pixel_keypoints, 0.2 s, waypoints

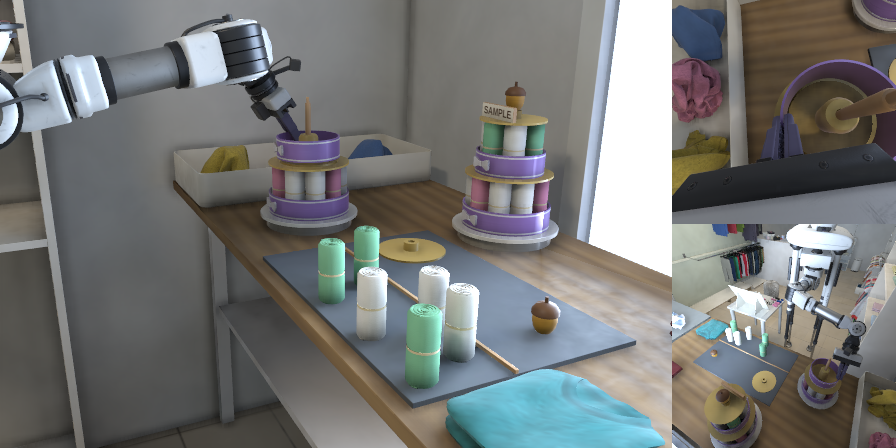R -92 -199 1463, 48 71 52, 50 26 -82, 4. Base. Camera 449, 0 -95 -31

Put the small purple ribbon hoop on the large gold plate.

R431308501455370505463375498
